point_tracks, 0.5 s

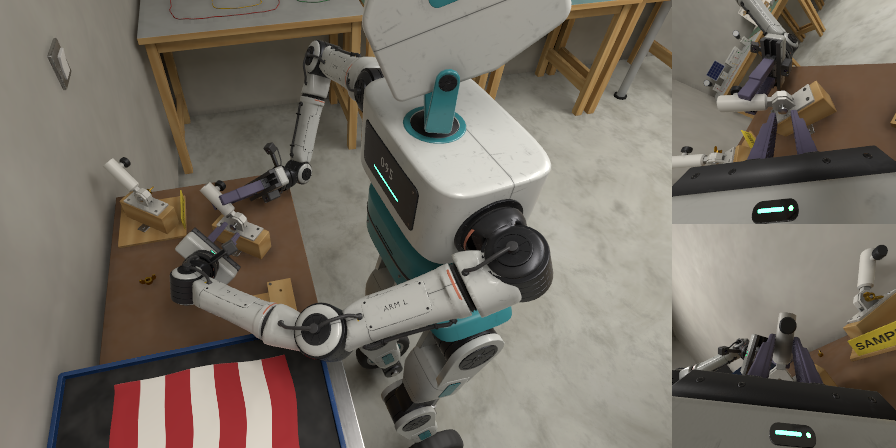R -274 -54 1142, -66 35 -67, -63 24 74, 31. L -257 22 1137, 9 -36 93, 72 67 19, 27. Base. Camera 944, 0 -67 -74
0: (258.8, 185.6, 1.222)
1: (225.4, 197.6, 1.123)
2: (215.8, 203.4, 1.161)
10: (210.7, 253.2, 1.025)
11: (234.7, 238.6, 1.141)
12: (219.9, 225.5, 1.132)
base: (0.000, 0.000, 0.000)

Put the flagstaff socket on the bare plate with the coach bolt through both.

0: (258.9, 185.5, 1.222)
1: (222.5, 199.4, 1.135)
2: (218.8, 201.6, 1.149)
10: (208.7, 253.1, 1.024)
11: (228.7, 233.9, 1.138)
12: (213.2, 221.7, 1.124)
